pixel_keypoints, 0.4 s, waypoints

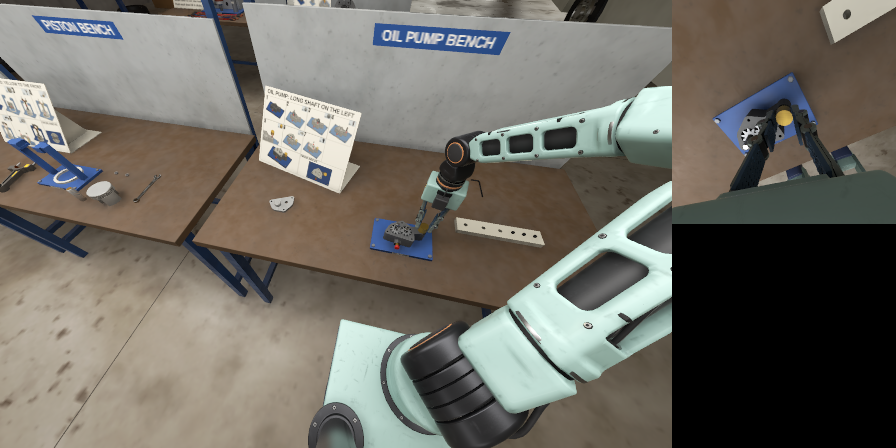R 286 0 716, 0 58 81, 89 37 -26, 26. Base. Camera 672, 0 -58 -82

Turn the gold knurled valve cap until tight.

R601461500586495500589503501 B500500500
